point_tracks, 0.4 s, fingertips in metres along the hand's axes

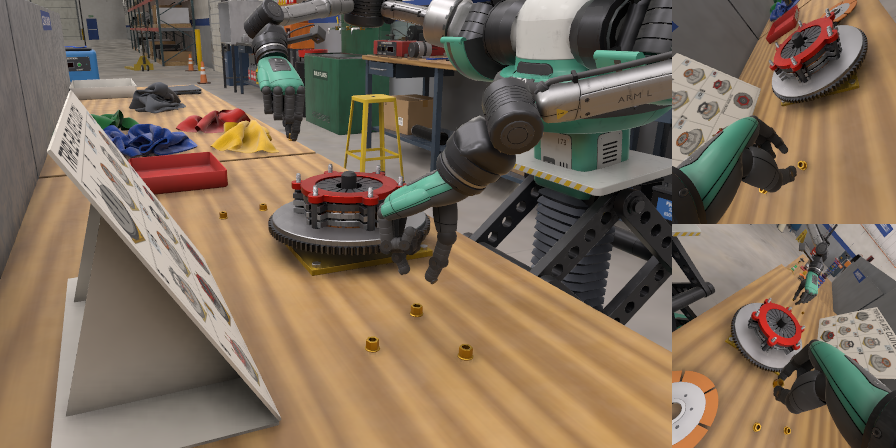R -81 -168 1059, 2 95 32, 36 30 -89, 1, tips 15 35 124, 16 58 126, 6 45 63, -10 43 56, -22 41 51. L 99 53 700, 1 94 33, 80 19 -57, 11, tips 15 -29 125, 15 -66 125, 6 -43 74, -10 -40 66, -22 -39 59. Base. Camera 342, -1 -95 -32
0: (288.0, 63.5, 1.021)
1: (289.2, 130.3, 1.069)
2: (292.6, 132.1, 1.050)
3 thumb: (0.015, 0.035, 0.124)
4 index: (0.016, 0.058, 0.126)
5 middle: (0.006, 0.045, 0.063)
6 ring: (-0.010, 0.043, 0.056)
7 little: (-0.022, 0.041, 0.051)
10: (420.6, 170.5, 0.660)
11: (428.1, 269.9, 0.691)
12: (405.8, 263.9, 0.709)
13 thumb: (0.015, -0.029, 0.125)
14 index: (0.015, -0.066, 0.125)
15 middle: (0.006, -0.043, 0.074)
16 ring: (-0.010, -0.040, 0.066)
17 little: (-0.022, -0.039, 0.059)
base: (0.000, 0.000, 0.000)

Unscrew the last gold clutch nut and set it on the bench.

0: (273.9, 85.3, 1.053)
1: (277.8, 149.1, 1.101)
2: (275.5, 151.3, 1.083)
3 thumb: (0.017, 0.049, 0.120)
4 index: (0.018, 0.043, 0.120)
7 little: (-0.021, 0.042, 0.050)
10: (420.6, 170.4, 0.660)
11: (427.9, 269.7, 0.691)
12: (406.1, 263.9, 0.708)
14 index: (0.015, -0.065, 0.125)
15 middle: (0.006, -0.043, 0.073)
16 ring: (-0.010, -0.040, 0.065)
17 little: (-0.022, -0.040, 0.059)
